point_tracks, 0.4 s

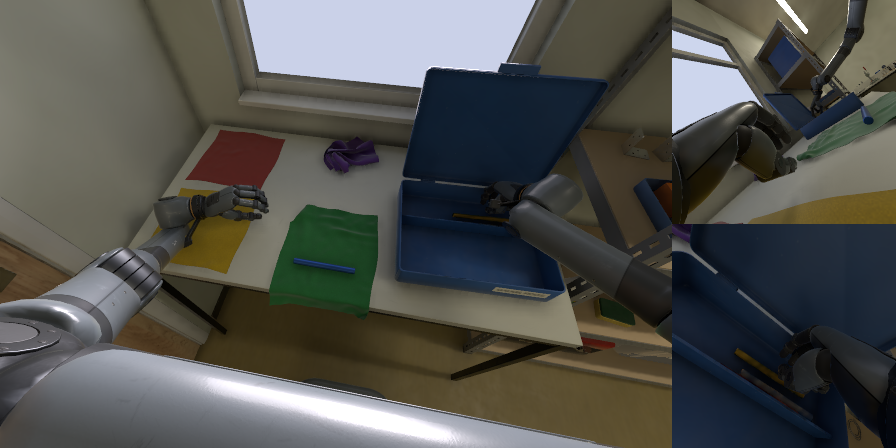R 412 -31 766, 1 56 83, 14 -82 55, 13, tips 20 55 117, 27 86 124, 6 83 124, -12 33 68. L -206 -33 775, 79 22 57, -59 54 60, 22, tips 17 -28 124, 25 -66 125, 6 -66 125, -14 -66 121. Base. Head 10 56. Camera 1478, 0 -56 -83
0: (512.1, 180.9, 0.666)
1: (490.2, 216.4, 0.756)
2: (488.3, 206.4, 0.775)
3: (0.020, 0.055, 0.117)
4: (0.027, 0.086, 0.124)
5: (0.006, 0.083, 0.124)
6: (-0.012, 0.033, 0.068)
10: (213.0, 198.9, 0.706)
11: (255.6, 215.1, 0.787)
12: (262.2, 206.3, 0.762)
13: (0.017, -0.028, 0.124)
14: (0.025, -0.066, 0.125)
15: (0.006, -0.066, 0.125)
16: (-0.014, -0.066, 0.121)
base: (0.000, 0.000, 0.000)
head: (0.173, 0.978)

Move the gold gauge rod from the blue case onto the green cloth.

0: (509.5, 186.9, 0.678)
1: (487.7, 220.9, 0.769)
2: (485.9, 210.8, 0.787)
3: (0.021, 0.055, 0.117)
5: (0.006, 0.084, 0.124)
10: (213.0, 198.9, 0.706)
11: (255.6, 215.1, 0.788)
12: (262.3, 206.2, 0.762)
13: (0.017, -0.027, 0.124)
15: (0.006, -0.067, 0.125)
16: (-0.015, -0.066, 0.121)
